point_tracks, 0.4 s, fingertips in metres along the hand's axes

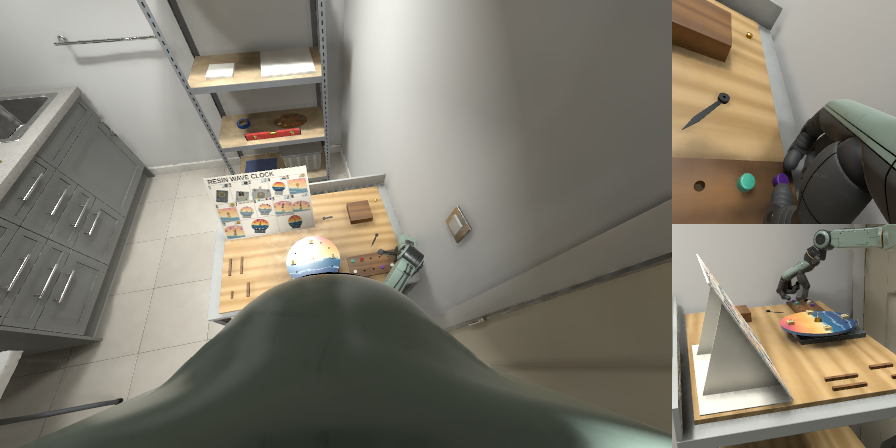R 279 133 1027, 0 53 85, 39 -78 49, 8, tips 23 37 128, 24 75 130, 8 53 88, -13 49 78. Base. Camera 968, 0 -53 -85
0: (403.9, 240.0, 0.925)
1: (396.3, 255.2, 1.020)
2: (397.9, 249.9, 1.034)
3 thumb: (0.023, 0.037, 0.128)
4 index: (0.024, 0.075, 0.130)
5 middle: (0.008, 0.053, 0.088)
6 ring: (-0.013, 0.049, 0.078)
base: (0.000, 0.000, 0.000)

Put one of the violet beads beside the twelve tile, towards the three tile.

0: (403.5, 240.8, 0.930)
1: (396.0, 255.7, 1.025)
2: (397.6, 250.4, 1.039)
3 thumb: (0.022, 0.038, 0.129)
4 index: (0.024, 0.074, 0.130)
5 middle: (0.008, 0.053, 0.089)
6 ring: (-0.013, 0.049, 0.079)
